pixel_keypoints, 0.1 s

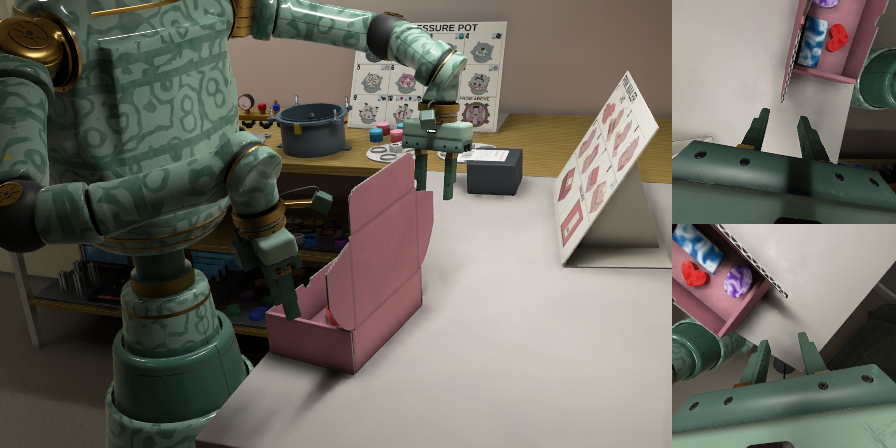R -70 109 1156, 21 87 45, 41 33 -85, 39. L 170 -57 1442, -2 97 24, -85 -14 51, 40. Base. Camera 1480, -8 -92 -38

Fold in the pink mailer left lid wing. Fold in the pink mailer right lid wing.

R436498492446598493469621497 L606346496586447496619454496 B500500500
